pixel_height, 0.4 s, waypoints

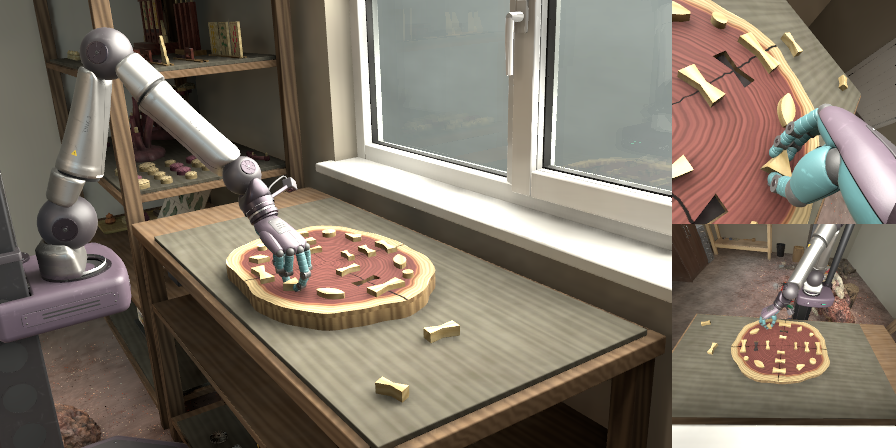R -116 520 1220, -1 100 -1, 73 0 -68, 17, tips 14 27 124, 26 56 125, 6 62 125, -10 43 55, -22 42 50. Base. Camera 582, -2 31 95, 100 6 0

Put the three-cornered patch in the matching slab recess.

R290272081499500500526t501492500i498521499m500514500r500499505l501498505 B500500500
